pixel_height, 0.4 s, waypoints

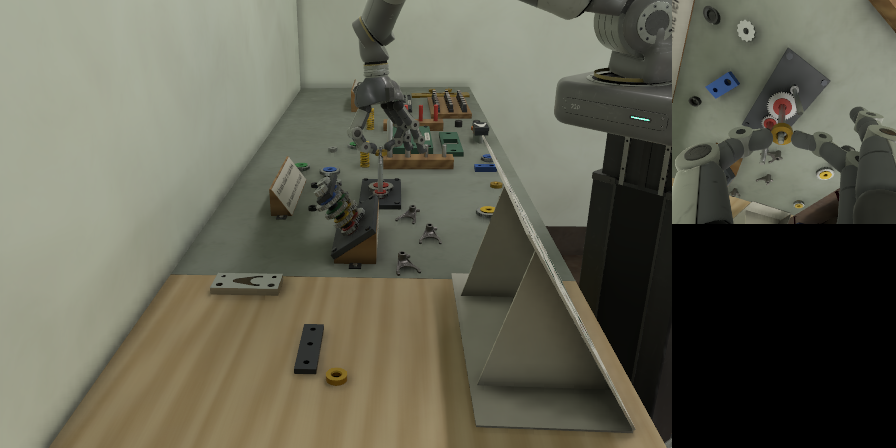R 99 437 1512, 6 99 -11, 90 0 44, 22, tips 0 -26 159, 30 95 176, 0 19 161, -30 95 176. Base. Camera 552, -1 38 92, 100 3 0

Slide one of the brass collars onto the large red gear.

R380169065500500500484t500507497i500500500m500488494r500500500 B500500500
